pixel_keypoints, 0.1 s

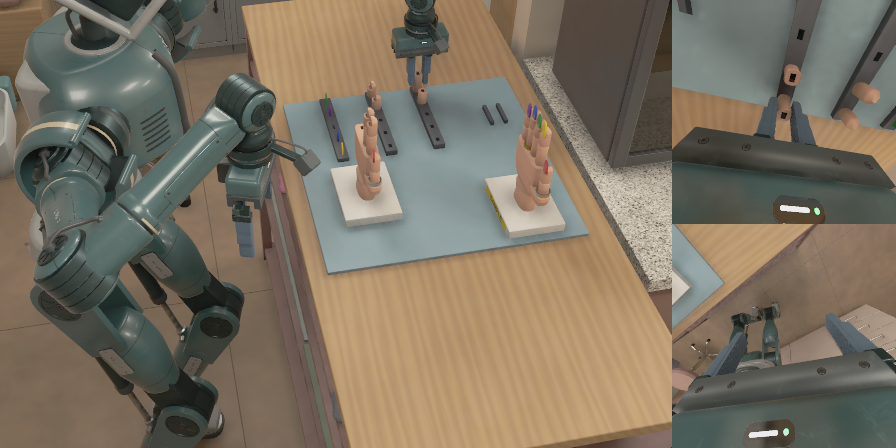R -114 -7 1421, 1 71 70, -15 70 -70, 110. L 175 -312 2130, 1 71 70, -98 15 -13, 18. Base. Camera 2215, 0 -71 -70

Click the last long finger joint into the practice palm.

L583208498576279499585278498 B500500500
